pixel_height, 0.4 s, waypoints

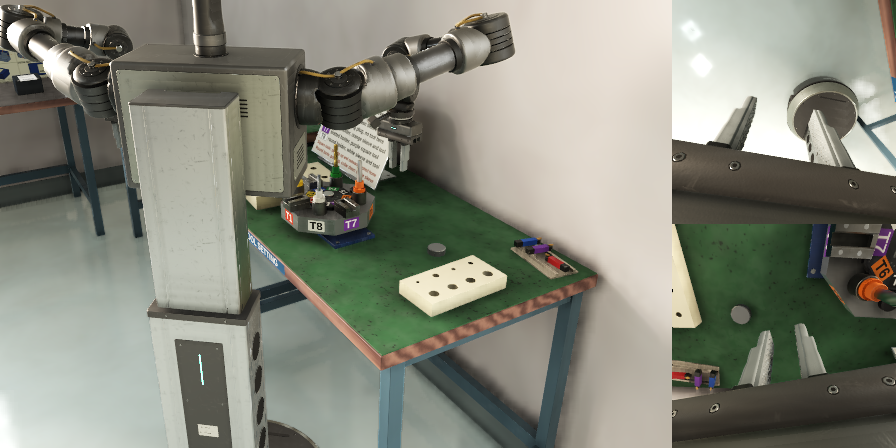R 162 657 1663, 0 100 0, -73 0 69, 25. L -584 656 1825, 0 100 0, 98 0 -19, 58. Base. Camera 889, 0 45 89, 100 0 0

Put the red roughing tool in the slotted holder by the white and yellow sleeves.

R446181188500518500510 L130143232500500500500 B500500500
